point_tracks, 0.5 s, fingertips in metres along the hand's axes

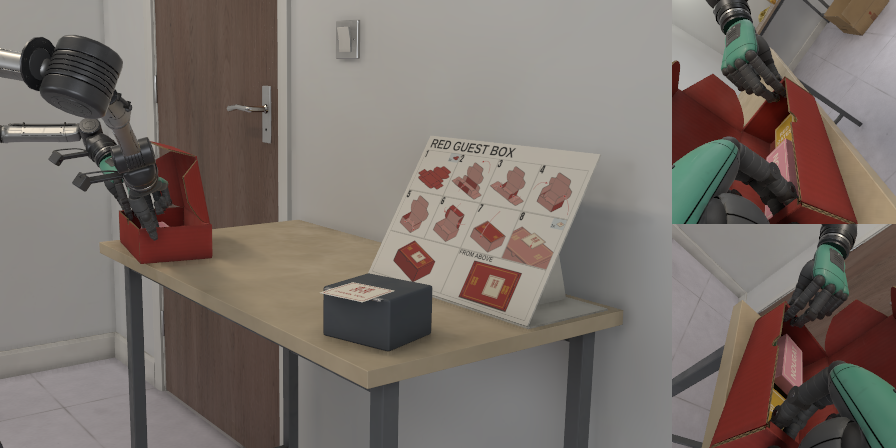R -360 14 1736, 21 88 43, -28 -37 89, 5, tips 15 37 124, 24 56 126, 7 58 125, -10 40 64, -21 39 57. L -450 -24 1941, 34 93 13, -50 6 87, 6, tips 15 -36 124, 24 -55 126, 7 -59 125, -10 -40 64, -21 -39 58. Base. Camera 1146, 1 -98 -18
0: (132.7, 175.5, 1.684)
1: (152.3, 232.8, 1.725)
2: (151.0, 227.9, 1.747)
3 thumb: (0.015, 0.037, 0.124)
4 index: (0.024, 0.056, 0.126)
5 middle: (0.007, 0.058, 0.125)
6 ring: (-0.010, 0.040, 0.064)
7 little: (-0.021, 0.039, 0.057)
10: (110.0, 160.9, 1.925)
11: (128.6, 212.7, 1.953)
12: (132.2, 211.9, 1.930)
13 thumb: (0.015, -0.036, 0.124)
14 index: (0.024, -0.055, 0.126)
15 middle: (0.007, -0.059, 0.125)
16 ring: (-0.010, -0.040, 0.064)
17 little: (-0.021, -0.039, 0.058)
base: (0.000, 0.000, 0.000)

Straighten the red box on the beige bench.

0: (154.2, 176.9, 1.662)
1: (172.4, 234.3, 1.708)
2: (170.3, 230.4, 1.725)
3 thumb: (0.017, 0.052, 0.119)
4 index: (0.021, 0.046, 0.122)
5 middle: (0.006, 0.048, 0.121)
6 ring: (-0.010, 0.040, 0.059)
7 little: (-0.020, 0.041, 0.054)
10: (115.2, 162.8, 1.891)
11: (134.7, 215.0, 1.920)
12: (138.3, 214.3, 1.903)
13 thumb: (0.017, -0.047, 0.121)
14 index: (0.022, -0.049, 0.124)
15 middle: (0.006, -0.054, 0.123)
16 ring: (-0.010, -0.040, 0.059)
17 little: (-0.021, -0.040, 0.054)
